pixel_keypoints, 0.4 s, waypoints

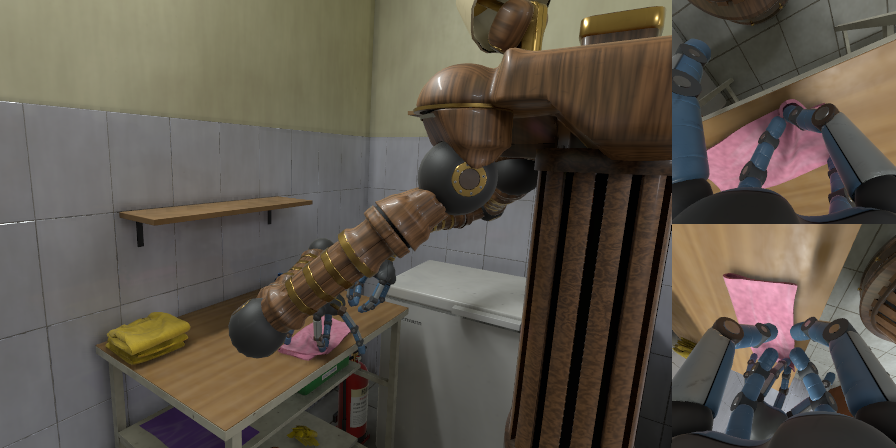R 78 268 1312, -48 87 6, 30 23 -92, 30, tips 0 -25 179, 25 0 179, 0 24 179, -25 0 179. L -36 359 1171, 1 99 17, -26 16 -95, 2, tips 0 12 179, 115 0 177, 0 -9 180, -115 0 177. Base. Camera 592, 3 -98 -17

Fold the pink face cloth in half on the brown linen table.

R540572500519613504526624497t500500499i500500500m500500501r499500501 L483621502485679505486676498t500490495i500500500m499516490r500500500 B500500500
